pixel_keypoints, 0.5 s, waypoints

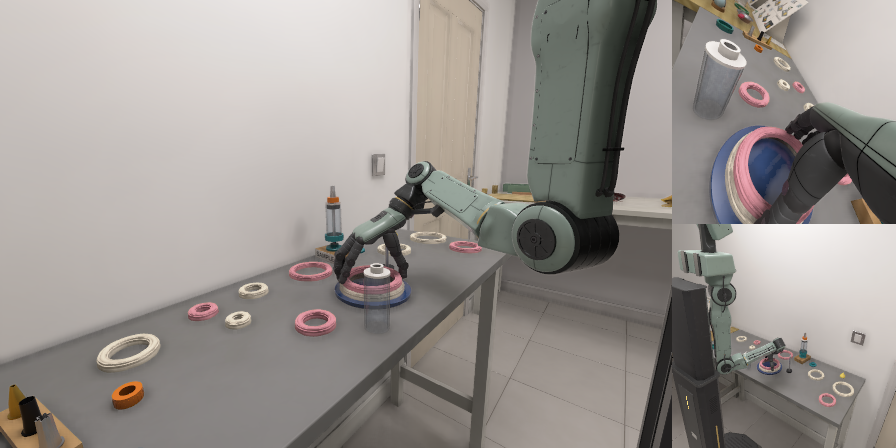R 85 124 752, -4 98 20, -98 0 -19, 115, tips 19 -23 142, 27 129 147, 5 130 148, -16 123 146. Camera 329, -3 -98 -22

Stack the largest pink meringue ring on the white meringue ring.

R537505501561576501507579501t501499500i500501500m500501500r501501501
